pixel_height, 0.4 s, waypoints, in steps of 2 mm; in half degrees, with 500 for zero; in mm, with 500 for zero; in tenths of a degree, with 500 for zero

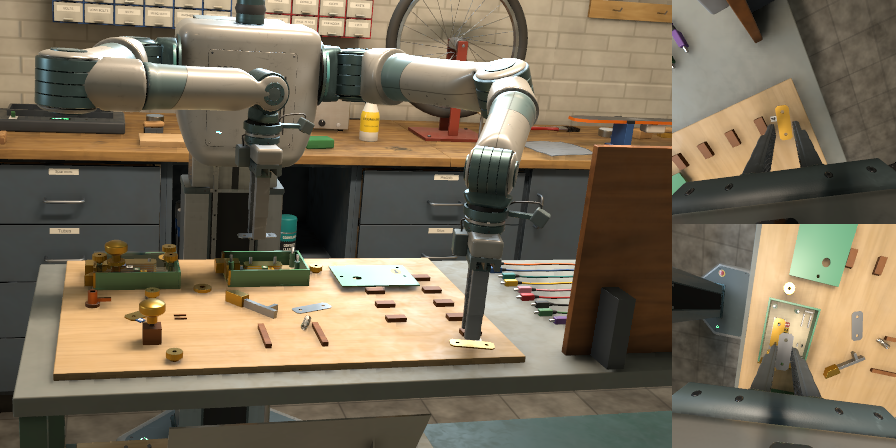R -110 498 1612, -1 100 -1, 30 0 -95, 25. L 259 558 1357, 0 100 0, -4 0 -100, 32. Base. Camera 1481, 2 28 96, 100 -7 0

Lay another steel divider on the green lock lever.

R262246471501508499490 L470326462500500500500 B500500500
